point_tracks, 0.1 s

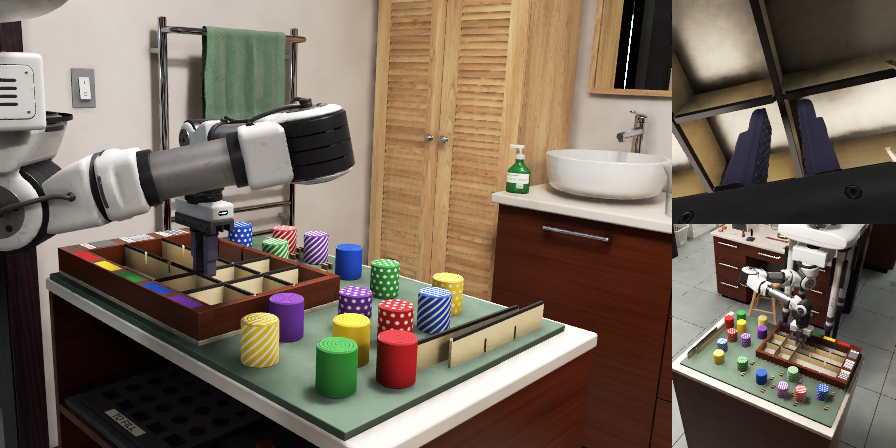R -229 76 1189, -3 98 22, -70 -17 69, 22. Base. Camera 405, 3 -98 -22
0: (202.8, 199.0, 1.163)
1: (210.6, 269.4, 1.175)
2: (196.7, 264.1, 1.204)
base: (0.000, 0.000, 0.000)

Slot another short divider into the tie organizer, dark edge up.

0: (211.5, 176.1, 1.141)
1: (220.1, 248.3, 1.151)
2: (204.4, 243.0, 1.183)
